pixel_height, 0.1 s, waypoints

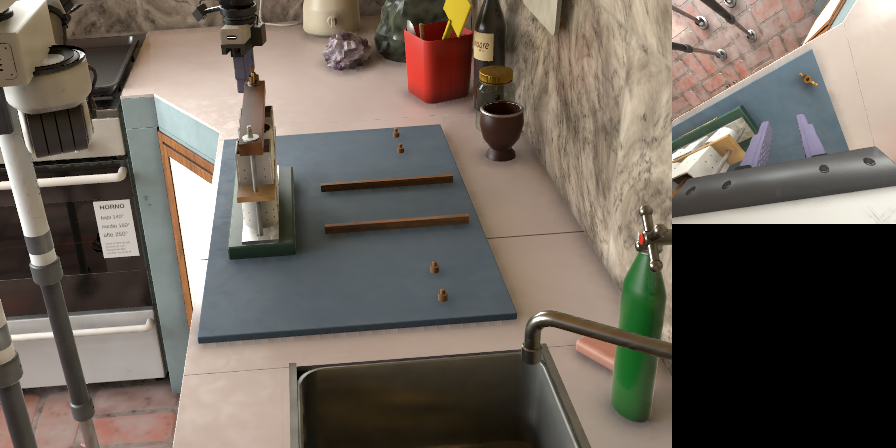R -207 597 1696, 0 100 0, 19 0 98, 36. Base. Camera 767, -3 48 88, 100 6 0

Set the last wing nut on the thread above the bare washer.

R245086156500482500500 B499500500
